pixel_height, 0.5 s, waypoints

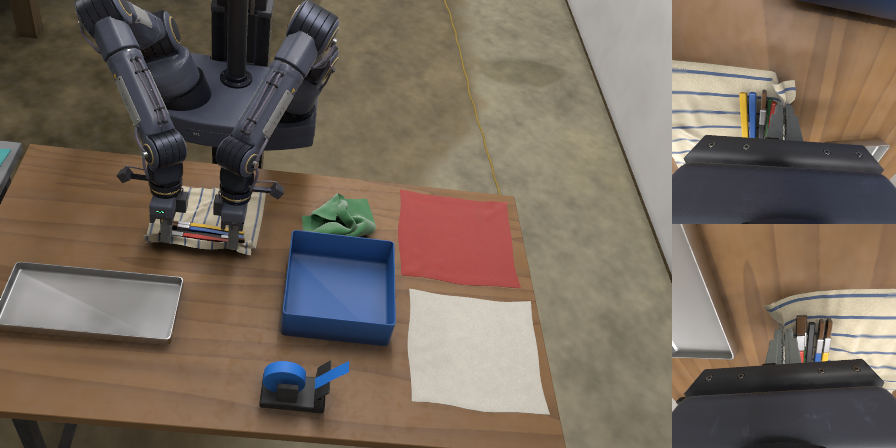R -228 1208 1058, -1 99 -16, 3 16 99, 3. L -81 1207 1056, -1 99 -16, -3 -16 -99, 2. Base. Camera 1248, 9 73 68, 99 -12 0

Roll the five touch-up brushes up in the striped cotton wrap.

R168220050472500501501 L235227050472500501501 B499500500
